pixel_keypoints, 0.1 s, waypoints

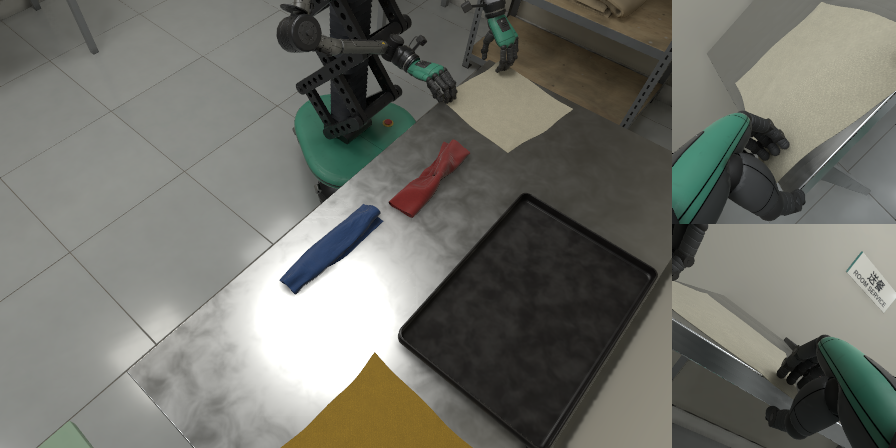R 328 -377 1538, 47 82 32, 52 3 -86, 35, tips 15 22 125, 21 72 125, 4 72 125, -13 73 122, -27 74 109. L 484 -502 1598, -3 56 83, -55 -70 45, 51, tips 15 -14 124, 21 -80 125, 4 -80 125, -13 -81 122, -28 -83 110. Base. Camera 1042, 0 -57 -82

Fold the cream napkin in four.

R590255499602312498613308504t500500500i500500500m499499500r500500500l500499500 L663205503643245504661266501t500500500i500499500m500500500r500500500l500500500 B500501500
